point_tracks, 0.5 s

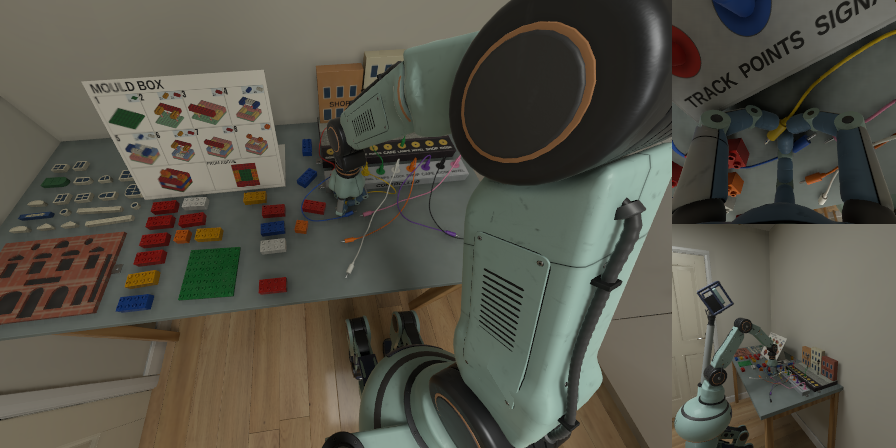R 29 -55 669, 0 50 87, 64 67 -39, 10, tips 0 -15 132, 9 7 130, -10 8 130. Base. Camera 552, 0 -50 -87
0: (346.2, 177.2, 0.565)
1: (341.4, 201.4, 0.675)
2: (347.9, 207.7, 0.663)
3: (0.000, -0.015, 0.132)
4: (0.009, 0.007, 0.130)
5: (-0.010, 0.008, 0.130)
base: (0.000, 0.000, 0.000)

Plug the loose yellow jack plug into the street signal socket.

0: (346.5, 168.4, 0.539)
1: (342.5, 196.1, 0.647)
2: (347.0, 200.4, 0.639)
3: (0.000, -0.010, 0.129)
4: (0.006, 0.004, 0.128)
5: (-0.007, 0.004, 0.128)
